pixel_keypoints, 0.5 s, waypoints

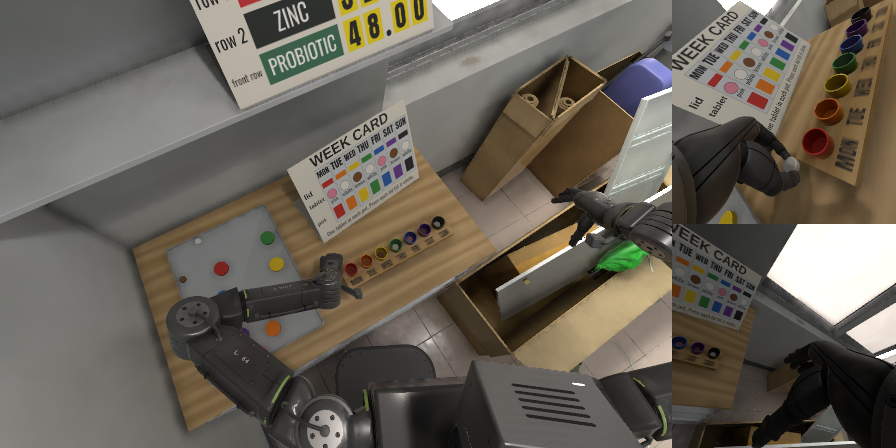R 489 -7 682, 3 39 92, -5 -92 39, 81, tips 13 -10 103, 18 89 104, 3 90 105, -11 90 102, -24 88 86. L 3 140 963, 2 39 92, -9 92 -39, 9, tips 13 -24 104, 13 -52 105, 5 -38 53, -8 -35 48, -18 -34 43. Base. Camera 1009, -3 -39 -92

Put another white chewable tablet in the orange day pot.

R769453500735526500719462500t500500500i500500500 L532531518528556518529546514t501488497i501512497m500500500r500500500l501501501 B500500500
